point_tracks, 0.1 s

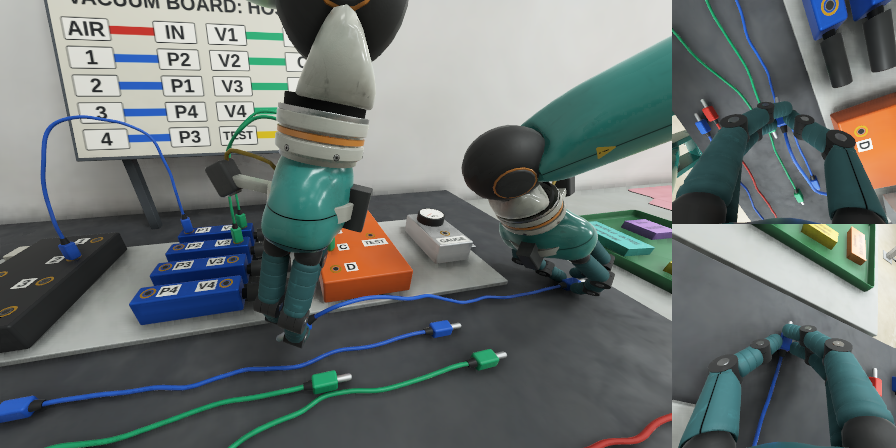R 329 75 340, 69 57 44, 48 8 -87, 3, tips 0 -11 144, 12 6 146, -12 13 146. L -38 84 228, -17 89 42, 24 -38 89, 0, tips 0 8 144, 12 1 143, -12 -14 147. Base. Head 0 29. Camera 246, 0 -88 -48
0: (538.7, 227.8, 0.287)
1: (555.5, 273.2, 0.350)
2: (577.0, 277.6, 0.330)
3: (0.000, -0.011, 0.144)
4: (0.012, 0.006, 0.146)
5: (-0.012, 0.013, 0.146)
10: (312.4, 191.8, 0.178)
11: (299.5, 303.2, 0.237)
12: (291.3, 317.9, 0.219)
13: (0.000, 0.008, 0.144)
14: (0.012, 0.001, 0.143)
15: (-0.012, -0.014, 0.147)
base: (0.000, 0.000, 0.000)
head: (0.001, 0.500)

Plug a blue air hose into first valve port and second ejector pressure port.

0: (539.3, 230.3, 0.288)
1: (556.7, 276.2, 0.349)
2: (575.3, 280.1, 0.332)
3: (0.000, 0.019, 0.126)
4: (0.012, -0.016, 0.133)
5: (-0.012, -0.012, 0.134)
10: (312.8, 191.0, 0.178)
11: (299.9, 302.4, 0.238)
12: (291.7, 317.1, 0.220)
13: (0.000, -0.002, 0.140)
14: (0.012, 0.004, 0.141)
15: (-0.012, 0.004, 0.140)
